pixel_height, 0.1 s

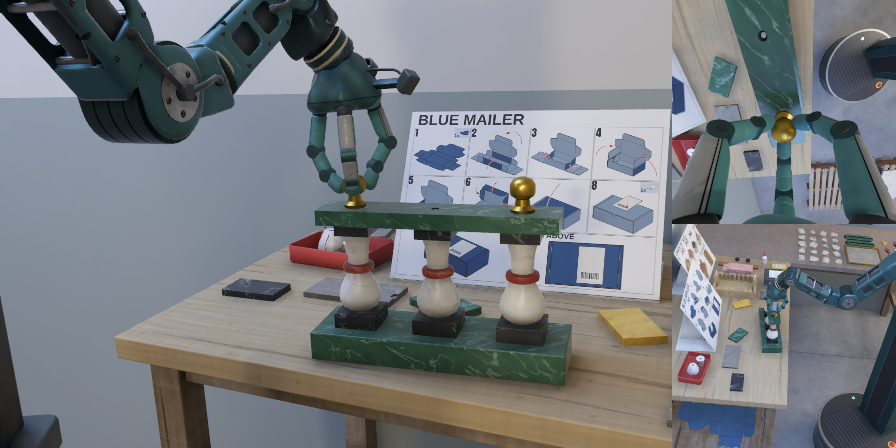R 10 198 953, 5 100 -4, -89 3 -46, 25, tips 0 -21 151, 18 10 151, -18 10 151. Base. Camera 428, -2 25 97, 100 6 0

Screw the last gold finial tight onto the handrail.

R353181230500559500485t500509496i488493493m514492493 B500500500
